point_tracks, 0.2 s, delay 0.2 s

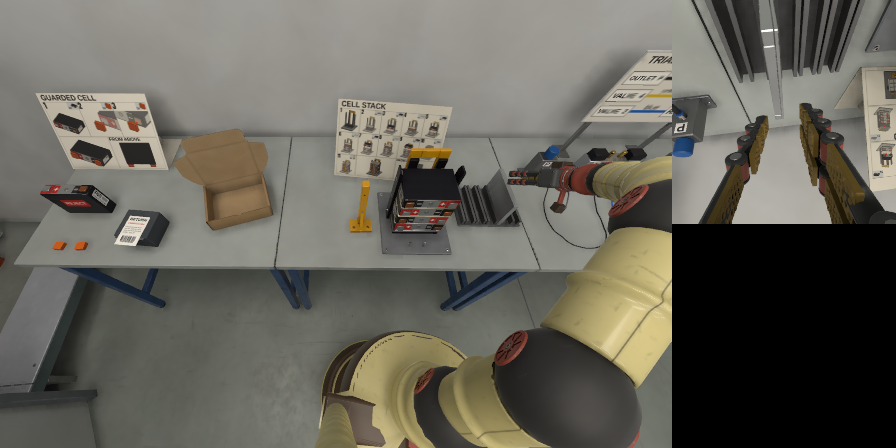R 616 -152 889, -6 -18 98, -100 -5 -7, 36. Base. Camera 894, 0 -50 -86
0: (550.5, 177.9, 0.772)
1: (527.7, 178.0, 0.891)
2: (511.7, 176.8, 0.887)
base: (0.000, 0.000, 0.000)

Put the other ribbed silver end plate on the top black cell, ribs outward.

0: (544.8, 178.0, 0.788)
1: (525.1, 178.1, 0.907)
2: (508.7, 178.2, 0.906)
